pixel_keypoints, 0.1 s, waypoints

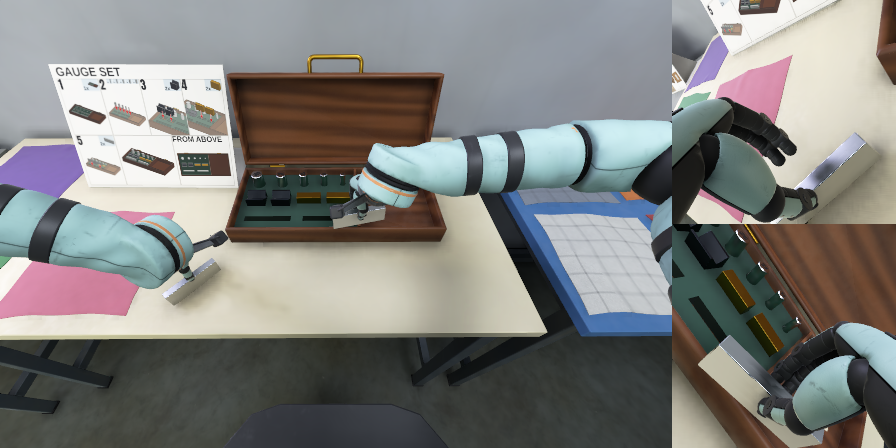R 48 -25 539, 4 62 78, -21 -76 62, 8, tips 13 29 104, 18 50 105, 4 50 105. L -295 88 515, 0 63 78, 75 51 -41, 32, tips 12 -17 105, 18 -61 105, 3 -62 105. Base. Head 0 43. Camera 517, 0 -63 -77

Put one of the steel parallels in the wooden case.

R513402519513477521511467512t504530484i498482491m500488494 L315510500355577503342556498t500500500i500500500m500500500 B500499500
